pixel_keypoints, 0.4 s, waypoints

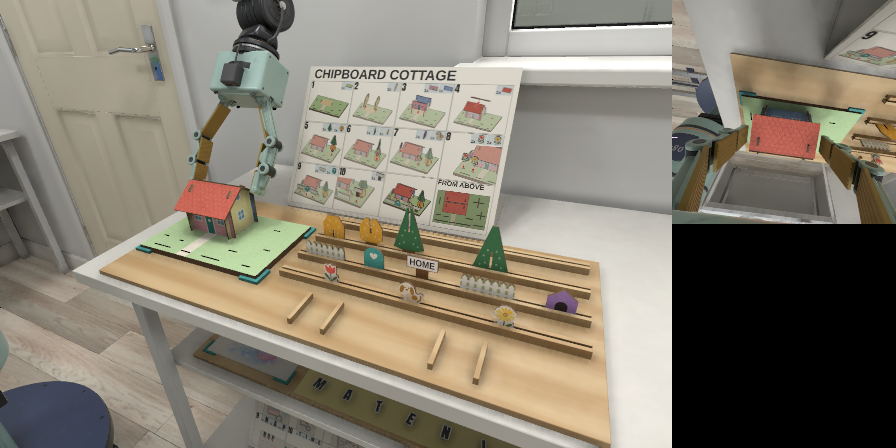R -205 -79 775, -20 98 -6, 89 16 -42, 134. Base. Camera 382, -6 -88 -47

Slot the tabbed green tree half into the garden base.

R414312491381403494424409502 B500500500
